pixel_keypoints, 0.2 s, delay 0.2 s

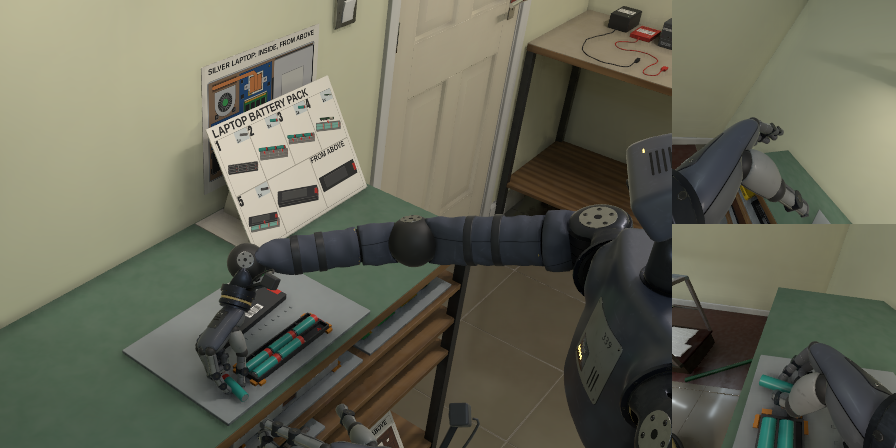R -186 289 1523, 26 95 17, -77 31 -56, 5, tips 16 32 124, 16 61 125, 6 44 69, -10 40 61, -21 40 54. L -37 250 1069, -59 -33 74, 79 -7 61, 96, tips 15 12 123, 21 -106 124, 4 -106 125, -13 -107 122, -28 -104 102. Camera 1113, 7 -83 -55

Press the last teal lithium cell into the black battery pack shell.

R380639500403728498393735500t500507498i501493498m500500496r500501497l500500498 L528863500
